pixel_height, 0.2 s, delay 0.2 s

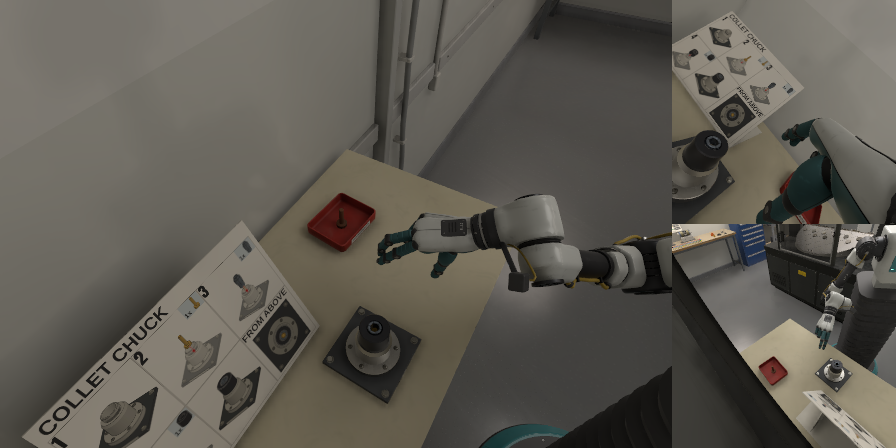R 115 619 425, -38 92 12, -92 -39 11, 94, tips 15 -8 124, 24 102 126, 7 102 125, -10 40 66, -21 39 59. Base. Camera 815, -2 76 65, 100 3 0

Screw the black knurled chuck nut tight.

R408264195500500500500t500500500i500500500m500500500r500500500l500500500 B500500500
